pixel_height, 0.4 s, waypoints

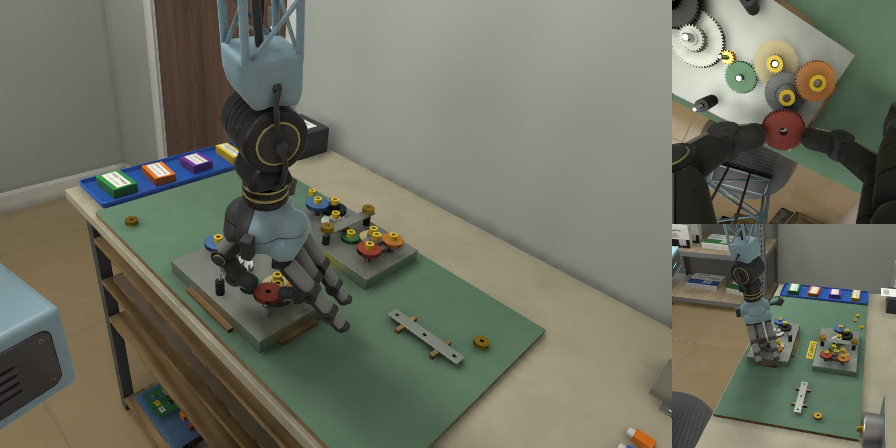R -52 508 590, 3 99 11, 95 0 -31, 33, tips 0 -30 158, 30 111 168, 0 26 160, -30 125 156. Camera 596, 5 54 84, 99 -10 0

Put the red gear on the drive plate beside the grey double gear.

R266293084500500500485t500505498i500505496m500492497r500501499
